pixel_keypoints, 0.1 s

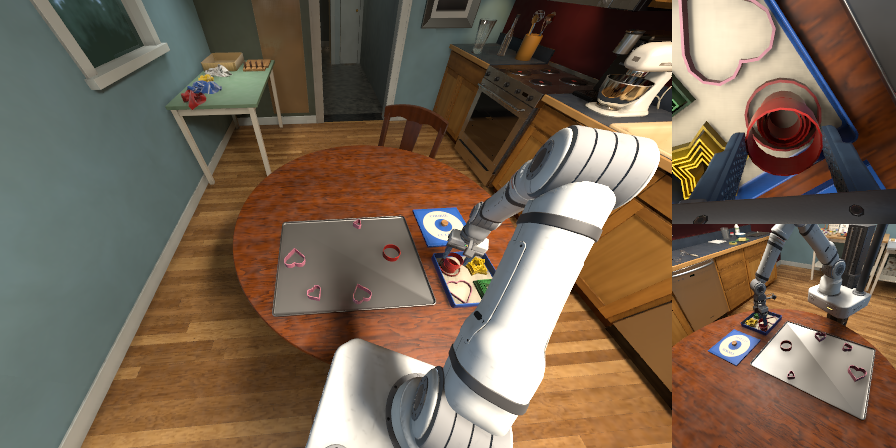R 436 125 818, 0 66 75, -90 -32 29, 58. Base. Camera 1517, 0 -66 -75

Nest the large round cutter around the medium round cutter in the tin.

R631520504627555506608546502 B500500500
